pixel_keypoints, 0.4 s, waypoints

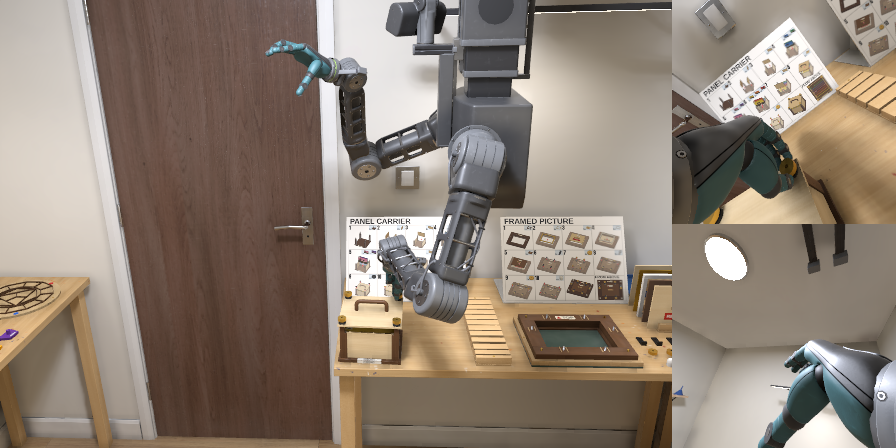R -121 -382 1490, -60 58 -54, -51 -81 -31, 96, tips 15 -12 123, 21 106 124, 4 106 125, -13 107 122. L 189 217 1834, 1 94 35, -10 35 -93, 14, tips 13 -34 123, 24 -65 126, 6 -60 124, -10 -42 57. Base. Camera 992, -3 -94 -35

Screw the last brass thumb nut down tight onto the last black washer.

R481241500463301500439240500t500500500 L561549499557604505563602494t502493498i498508498m500502499r499499499 B500500500
